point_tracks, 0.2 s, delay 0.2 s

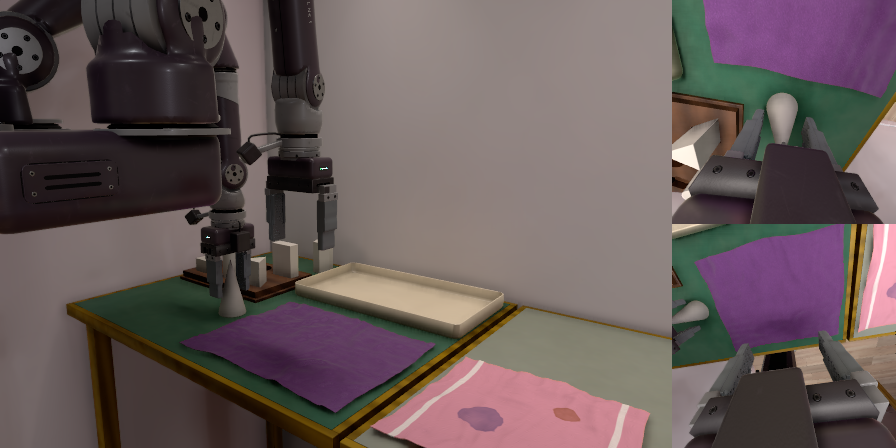R -55 19 784, 0 98 19, 77 12 -63, 94. L -208 123 990, -1 98 18, -63 13 -76, 56. Base. Camera 361, 0 -98 -19
0: (298.5, 157.7, 0.762)
1: (274.2, 230.8, 0.820)
2: (327.7, 240.6, 0.749)
10: (226.9, 225.7, 0.968)
11: (213.0, 290.5, 0.961)
12: (243.8, 281.6, 1.019)
base: (0.000, 0.000, 0.000)

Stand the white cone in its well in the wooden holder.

0: (298.4, 157.7, 0.762)
1: (274.1, 230.8, 0.820)
2: (327.6, 240.6, 0.748)
10: (226.8, 226.0, 0.968)
11: (221.4, 288.3, 0.976)
12: (236.0, 284.0, 1.004)
